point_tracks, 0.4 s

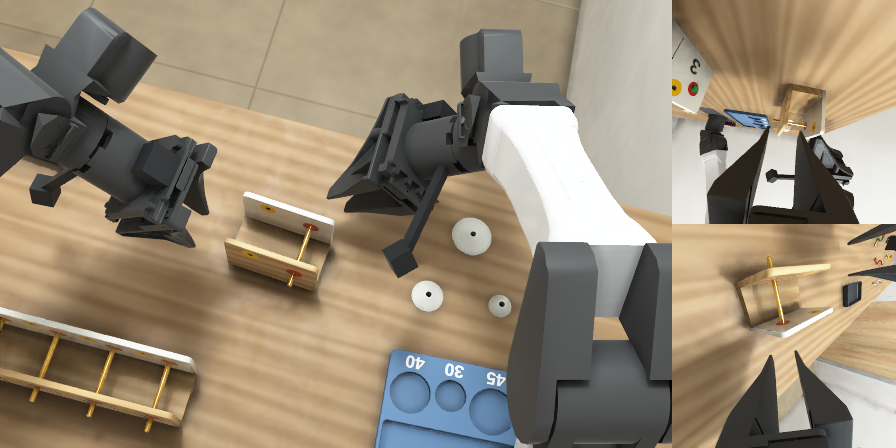R 10 -26 805, -72 9 69, -64 -47 -61, 26. L -144 1 755, 65 47 60, 31 -88 35, 34. Camera 1603, 6 -36 -93
0: (436.6, 184.9, 0.722)
1: (357.4, 208.9, 0.819)
2: (330.2, 187.7, 0.791)
10: (87.1, 161.4, 0.683)
11: (199.7, 200.2, 0.764)
12: (179.4, 248.2, 0.745)

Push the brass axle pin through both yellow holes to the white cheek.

0: (413.7, 192.5, 0.735)
1: (337.9, 214.2, 0.831)
2: (310.7, 193.4, 0.803)
10: (118.1, 178.3, 0.708)
11: (223.9, 215.3, 0.789)
12: (204.4, 261.8, 0.770)
